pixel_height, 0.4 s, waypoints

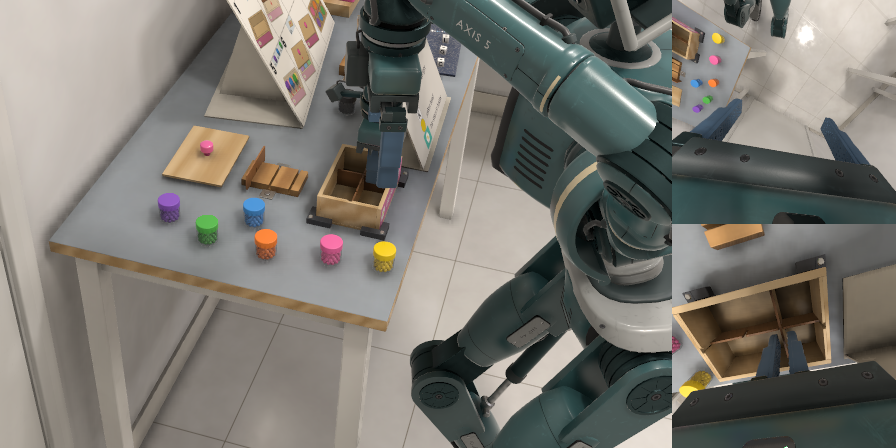R 117 979 1315, -1 100 0, 27 1 96, 12. L 81 584 839, 0 100 0, 5 0 -100, 110. Base. Camera 1024, 3 64 77, 100 -5 0

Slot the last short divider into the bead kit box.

R365146095500527500500 L382141440 B500500500
